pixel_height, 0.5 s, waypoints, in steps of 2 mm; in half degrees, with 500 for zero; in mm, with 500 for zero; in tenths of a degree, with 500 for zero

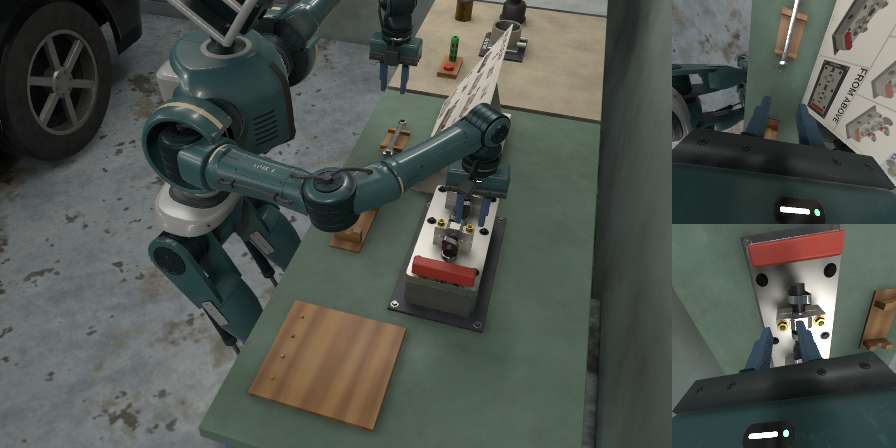R 257 813 940, 0 100 0, -98 0 22, 33. L 134 761 1350, 0 100 3, 95 1 -31, 36. Base. Camera 1823, 0 66 75, 100 0 0

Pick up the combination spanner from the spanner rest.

R422235520500500500507 L391121467525502492500 B500500500
